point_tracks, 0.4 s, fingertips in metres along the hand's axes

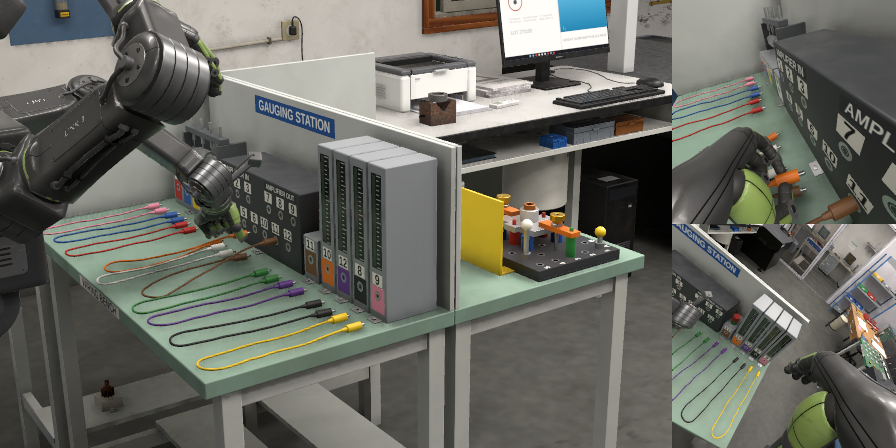R -241 -194 1475, 3 95 31, 85 -19 50, 96, tips 15 -12 123, 21 106 124, 4 106 125, -13 107 122, -28 104 102. L -198 32 2047, 39 77 51, 51 27 -81, 2, tips 18 -35 105, 19 -59 107, 7 -45 63, -11 -43 56, -22 -42 51. Base. Camera 710, -3 -95 -31
0: (164.3, 7.6, 1.438)
1: (133.4, 95.5, 1.446)
2: (206.6, 86.0, 1.504)
3 thumb: (0.015, -0.012, 0.123)
4 index: (0.021, 0.106, 0.124)
5 middle: (0.004, 0.106, 0.125)
6 ring: (-0.013, 0.107, 0.122)
7 little: (-0.028, 0.104, 0.102)
10: (211.0, 192.5, 1.986)
11: (240.1, 240.2, 2.038)
12: (235.3, 237.1, 2.056)
13 thumb: (0.018, -0.035, 0.105)
14 index: (0.019, -0.059, 0.107)
15 middle: (0.007, -0.045, 0.063)
16 ring: (-0.011, -0.043, 0.056)
17 little: (-0.022, -0.042, 0.051)
base: (0.000, 0.000, 0.000)

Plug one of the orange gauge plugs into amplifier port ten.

0: (164.3, 8.2, 1.439)
1: (133.3, 96.0, 1.447)
2: (206.6, 86.5, 1.505)
10: (219.9, 196.3, 1.998)
11: (248.4, 243.5, 2.051)
12: (244.1, 240.7, 2.067)
13 thumb: (0.019, -0.039, 0.103)
14 index: (0.020, -0.053, 0.104)
15 middle: (0.007, -0.044, 0.063)
16 ring: (-0.011, -0.043, 0.055)
17 little: (-0.021, -0.041, 0.051)
